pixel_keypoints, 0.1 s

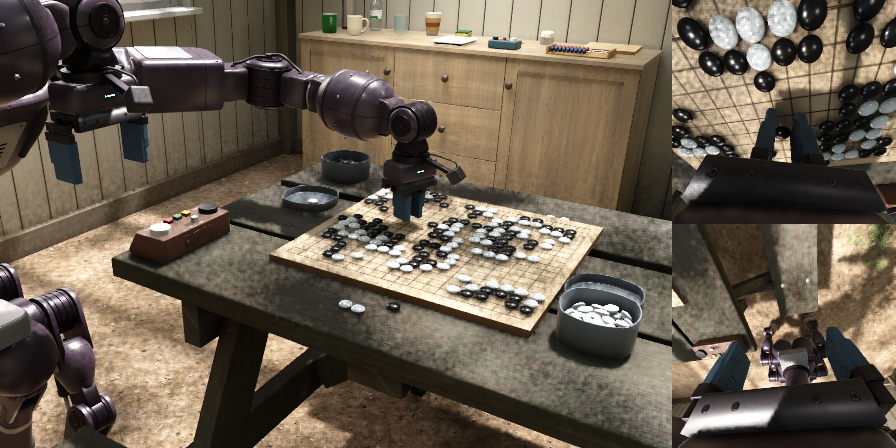R -294 -79 855, -1 92 38, -54 32 -78, 94. L 138 -25 1297, -1 93 38, -79 22 -57, 20. Camera 512, 1 -92 -38

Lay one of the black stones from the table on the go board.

R256262500 L574394502564488504577481501
